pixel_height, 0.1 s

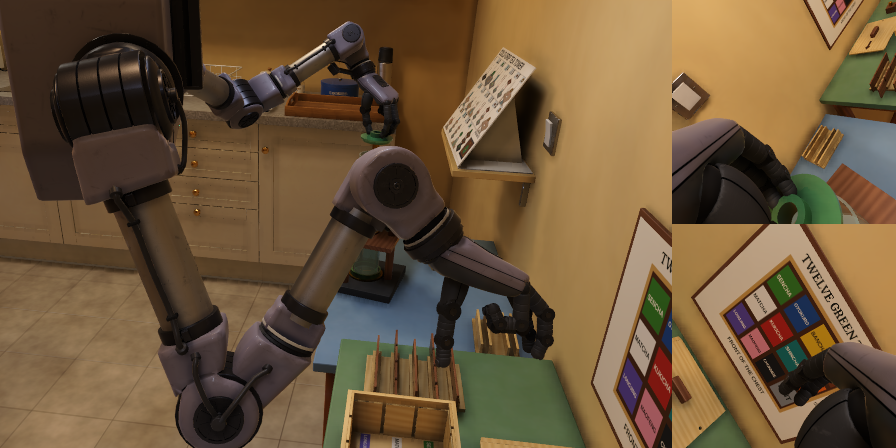R 189 377 528, 12 95 -28, 99 -8 15, 90, tips 15 -5 124, 25 99 125, 5 99 125, -11 40 66, -27 38 59. L 120 361 1409, 1 100 1, -81 0 59, 26, tips 15 -26 124, 22 -68 125, 5 -67 126, -12 -42 56, -28 -40 51. Base. Camera 792, 2 40 91, 100 -5 0

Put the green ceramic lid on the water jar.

R488349415t500501500i500500500m500500500r500500500l500500500 L376133423500500500485t501485496i499507498m500508497r500500500l500501500 B500500500
